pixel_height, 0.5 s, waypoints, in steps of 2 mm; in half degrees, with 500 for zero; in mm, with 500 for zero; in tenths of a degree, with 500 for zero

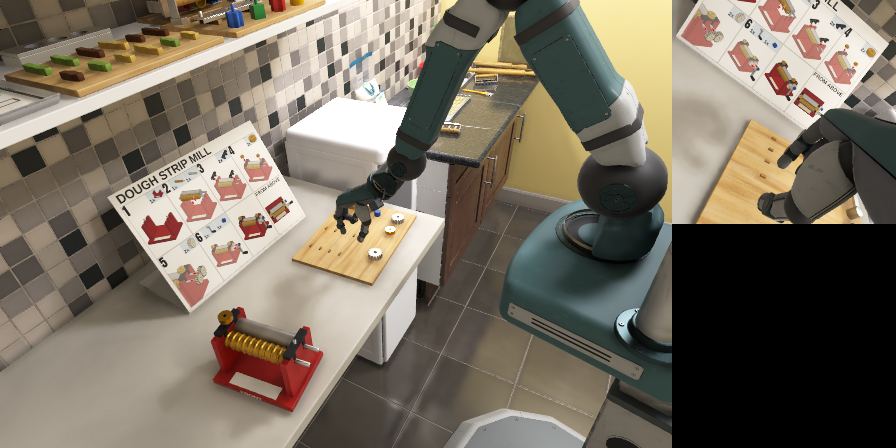R -12 623 811, -9 99 -7, -78 -3 63, 19, tips 15 23 124, 15 71 125, 6 43 74. Base. Camera 1585, -5 59 81, 100 8 0

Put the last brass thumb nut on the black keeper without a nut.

R389217460508516488500t500500500i501500500m500500500 B500500500
